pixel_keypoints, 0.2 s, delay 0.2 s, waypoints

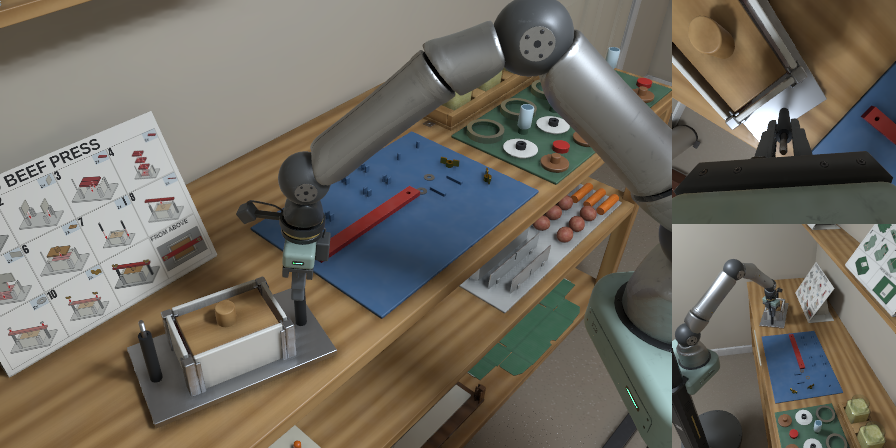R -62 105 1128, -8 77 64, 5 -63 77, 19. Base. Camera 892, -1 -78 -63

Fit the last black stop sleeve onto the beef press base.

R465511501461608496463578504 B500500501
